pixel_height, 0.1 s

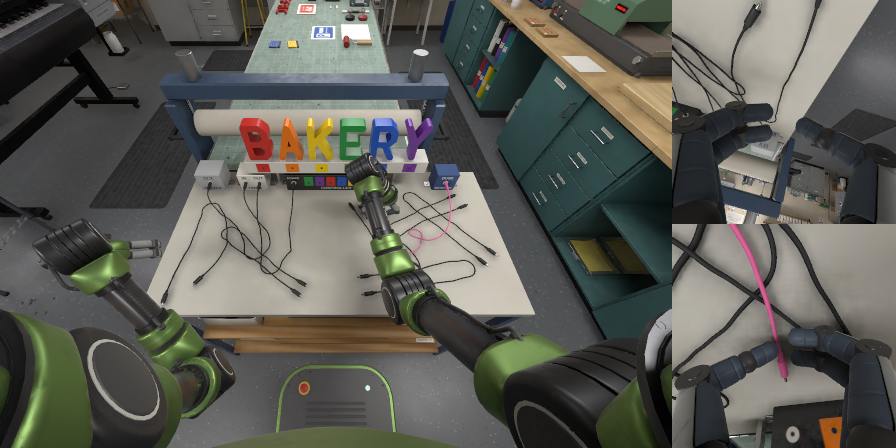R 144 707 526, 0 100 8, -100 0 9, 9, tips 0 -14 129, 12 12 130, -12 13 130. L -487 586 318, 12 87 48, -98 19 -10, 21, tips 0 20 130, 12 -18 131, -12 -18 131. Base. Head 0 55. Camera 717, 0 82 57, 100 0 0

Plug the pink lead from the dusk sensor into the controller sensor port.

R377205036502499500537t500481500i500519501m500518500 L147251132500500500499t500500500i500500500m500499500 B500500500
